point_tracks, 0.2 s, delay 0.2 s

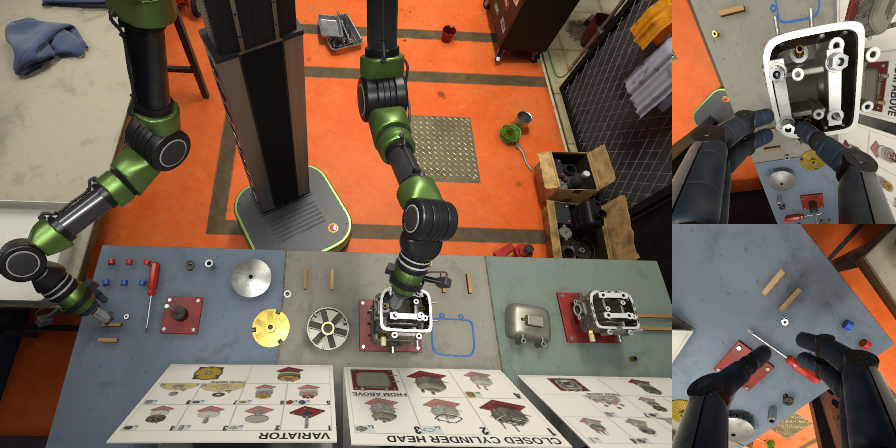R -560 203 924, -4 41 91, -74 -63 25, 25, tips 0 -22 145, 12 20 147, -12 20 147. L 134 144 852, -4 40 91, -30 87 -40, 21, tips 0 20 146, 12 -18 146, -12 -18 146. Base. Camera 1080, 4 -41 -91
0: (73.9, 295.7, 0.814)
1: (108.4, 313.7, 0.918)
2: (97.3, 301.0, 0.930)
3: (0.000, -0.022, 0.145)
4: (0.012, 0.020, 0.147)
5: (-0.012, 0.020, 0.147)
10: (406.8, 272.7, 0.742)
11: (392.9, 296.7, 0.843)
12: (397.3, 279.4, 0.860)
13: (0.000, 0.020, 0.146)
14: (0.012, -0.018, 0.146)
15: (-0.012, -0.018, 0.146)
base: (0.000, 0.000, 0.000)

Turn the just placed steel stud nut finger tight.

0: (73.9, 295.8, 0.814)
1: (108.5, 313.9, 0.918)
2: (97.2, 300.9, 0.930)
3: (0.000, -0.022, 0.146)
4: (0.012, 0.021, 0.147)
5: (-0.012, 0.021, 0.147)
10: (405.4, 265.8, 0.745)
11: (392.6, 288.6, 0.848)
12: (395.8, 275.8, 0.860)
15: (-0.012, -0.018, 0.147)
